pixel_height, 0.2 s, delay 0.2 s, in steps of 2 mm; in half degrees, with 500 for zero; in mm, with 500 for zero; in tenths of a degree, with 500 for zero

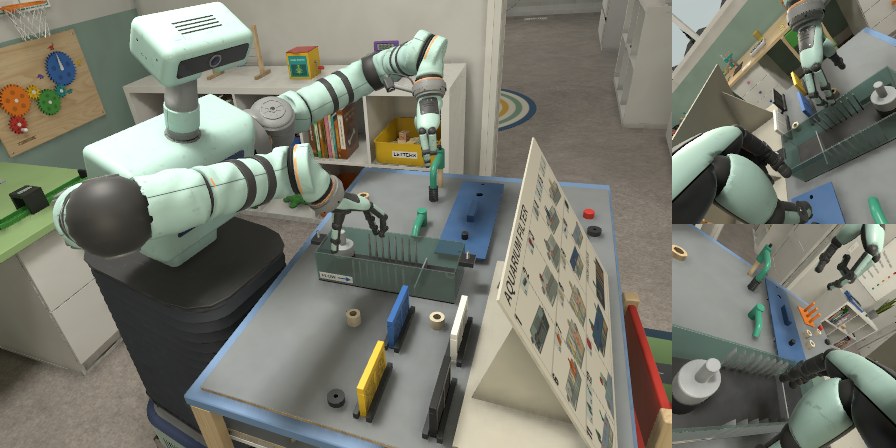R -16 483 725, 1 100 0, 89 -1 45, 79, tips 13 -8 104, 20 83 106, 5 86 105. L 133 403 871, 0 100 0, 5 0 100, 16, tips 13 -19 104, 13 -60 105, 6 -37 62. Base. Camera 1364, -6 52 85, 99 11 0

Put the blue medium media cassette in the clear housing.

R377257444500558500466t500520500i500485499m500480500 L425157480500500500501t500501500i499499501m500500500 B500500500
